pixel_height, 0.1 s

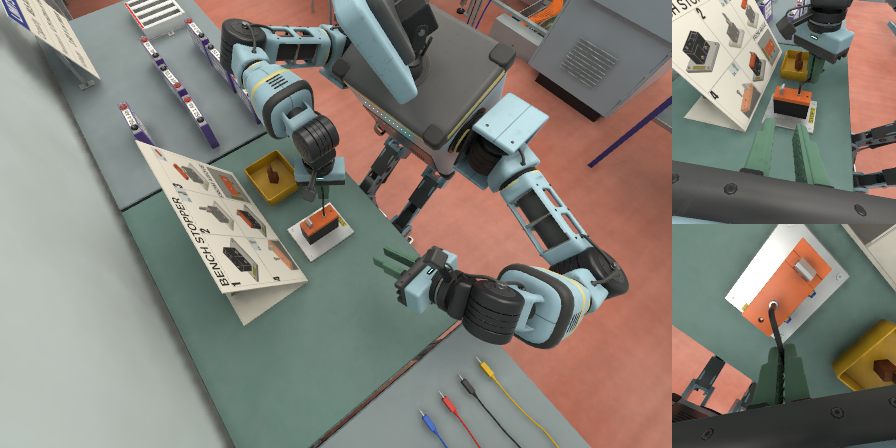R -42 691 405, 2 100 0, -100 2 -2, 4. L 86 574 195, -65 50 57, 72 17 67, 20. Base. Camera 810, -1 91 42, 100 1 0

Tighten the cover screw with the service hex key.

R326193118500520500496 L384256237500500500500 B500500500
